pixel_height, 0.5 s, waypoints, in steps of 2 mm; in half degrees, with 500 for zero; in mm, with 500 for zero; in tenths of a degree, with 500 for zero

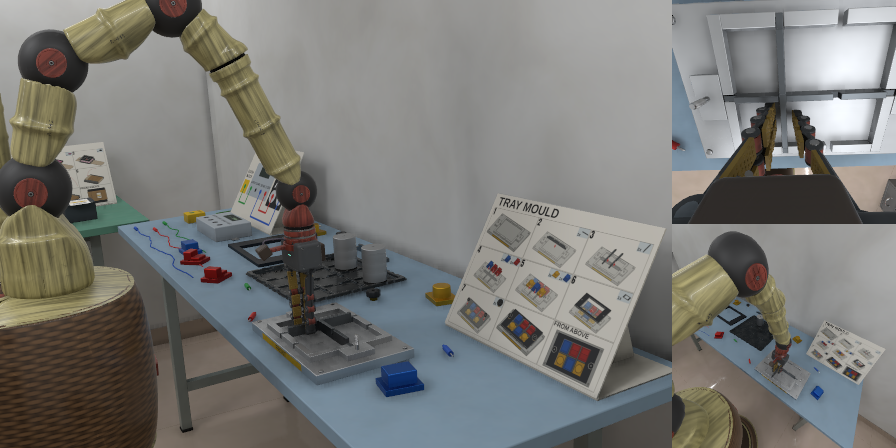R -98 533 1402, -1 100 0, 46 0 -89, 22. Base. Camera 1376, -2 23 97, 100 7 0

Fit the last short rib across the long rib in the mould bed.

R301275472
